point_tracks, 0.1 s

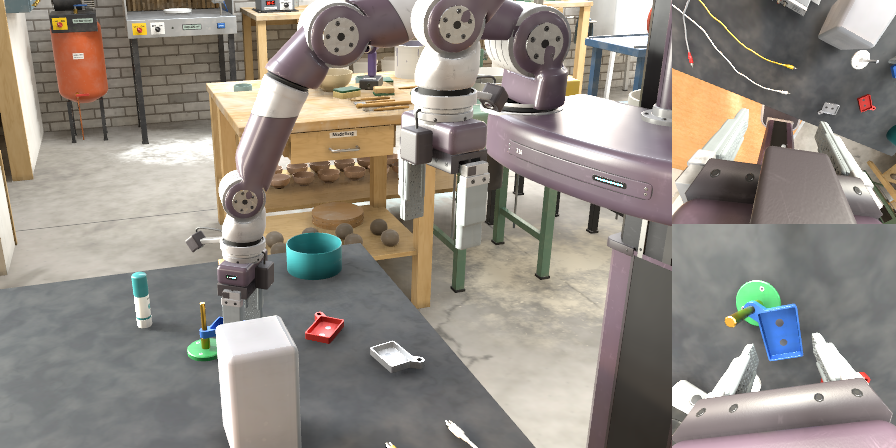R -147 165 1201, -3 94 35, 26 -33 91, 74. L 118 -3 855, 1 93 37, -50 -31 81, 94. Base. Camera 633, -1 -93 -37
0: (242.6, 256.9, 1.160)
1: (232.4, 339.5, 1.159)
2: (253.9, 312.9, 1.244)
10: (442.5, 117.7, 0.811)
11: (409.3, 206.1, 0.901)
12: (470.8, 236.8, 0.809)
base: (0.000, 0.000, 0.000)

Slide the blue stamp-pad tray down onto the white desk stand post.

0: (242.8, 257.6, 1.161)
1: (234.6, 337.5, 1.168)
2: (252.2, 315.8, 1.238)
10: (442.1, 117.8, 0.811)
11: (408.9, 206.2, 0.901)
12: (470.3, 237.0, 0.809)
